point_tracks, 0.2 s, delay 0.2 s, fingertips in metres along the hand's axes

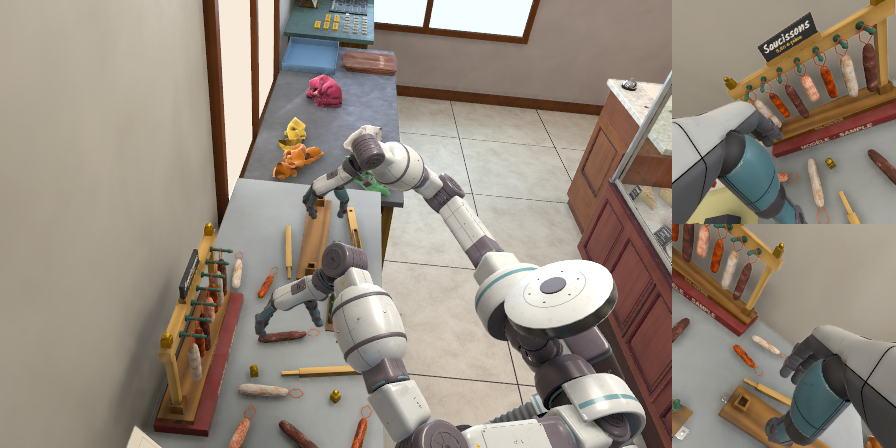R -28 -36 1729, -3 74 67, -100 -2 -1, 62, tips 21 17 153, 30 100 155, 6 99 155. L -115 253 1376, -8 78 62, 98 -6 20, 119, tips 22 14 152, 30 -130 154, 6 -130 154. Base. Camera 1332, 8 -78 -62
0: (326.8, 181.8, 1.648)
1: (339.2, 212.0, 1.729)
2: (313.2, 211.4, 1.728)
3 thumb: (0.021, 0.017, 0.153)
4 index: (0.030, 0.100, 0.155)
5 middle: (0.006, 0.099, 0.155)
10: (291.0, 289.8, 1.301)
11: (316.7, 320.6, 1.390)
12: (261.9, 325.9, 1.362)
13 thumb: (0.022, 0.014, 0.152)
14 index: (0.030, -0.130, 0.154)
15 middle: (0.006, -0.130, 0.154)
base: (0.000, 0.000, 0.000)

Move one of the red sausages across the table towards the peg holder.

0: (301.6, 200.9, 1.659)
1: (312.1, 231.0, 1.738)
2: (291.0, 228.7, 1.742)
3 thumb: (0.021, 0.024, 0.153)
4 index: (0.030, 0.091, 0.155)
5 middle: (0.006, 0.092, 0.155)
10: (290.9, 289.9, 1.301)
11: (316.7, 320.6, 1.390)
12: (261.8, 325.9, 1.363)
